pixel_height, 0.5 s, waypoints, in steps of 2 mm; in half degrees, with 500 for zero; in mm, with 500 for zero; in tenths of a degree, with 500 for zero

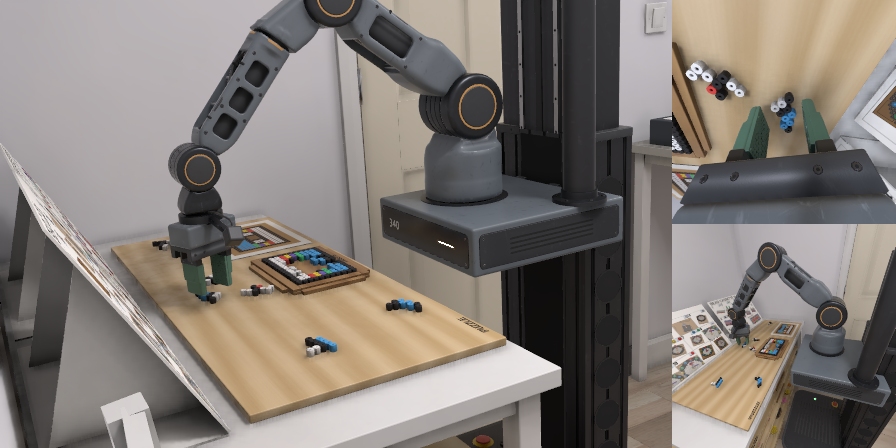R -236 385 1169, 0 100 0, -67 0 -74, 41. Base. Camera 1208, -2 25 97, 100 8 0

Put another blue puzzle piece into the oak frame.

R210288406500500500484
